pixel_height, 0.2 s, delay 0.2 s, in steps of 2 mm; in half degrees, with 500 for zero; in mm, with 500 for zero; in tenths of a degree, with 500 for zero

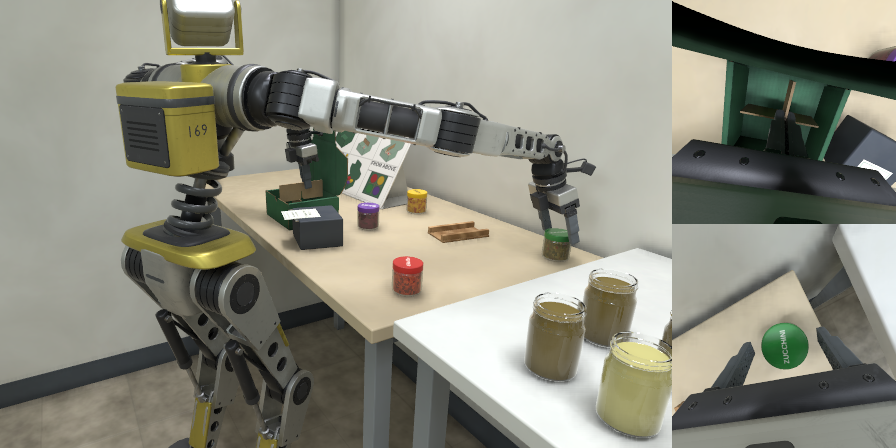R 520 384 1072, 33 94 8, 24 0 -97, 86. L -85 348 1385, 13 99 7, 48 0 -88, 2. Base. Camera 1250, 0 32 95, 100 0 0

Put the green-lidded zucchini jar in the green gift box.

R559230433500500500458 L306183451500500500498
